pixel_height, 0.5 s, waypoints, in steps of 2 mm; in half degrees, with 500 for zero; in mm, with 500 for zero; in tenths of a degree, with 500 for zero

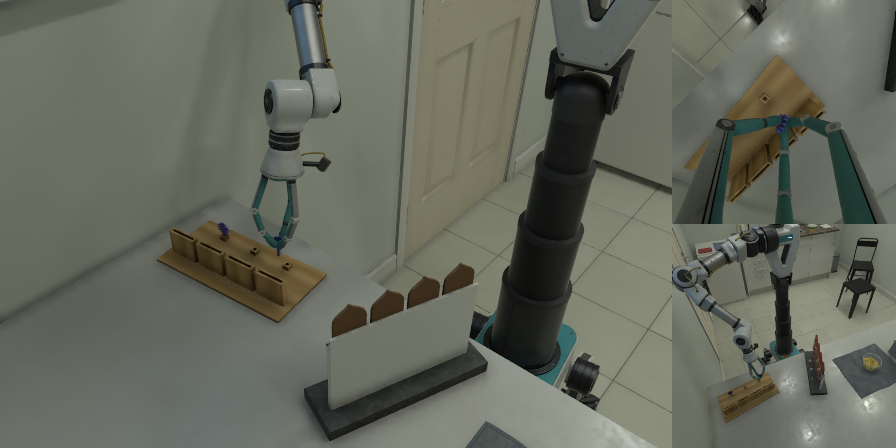R -122 822 1009, -9 97 -24, -35 -26 -90, 2, tips 0 -11 199, 4 4 199, -5 4 199. Base. Camera 1682, 0 61 79, 100 1 0

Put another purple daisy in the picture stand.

R345292436500438500498t500511496i488492494m512493494 B500500500
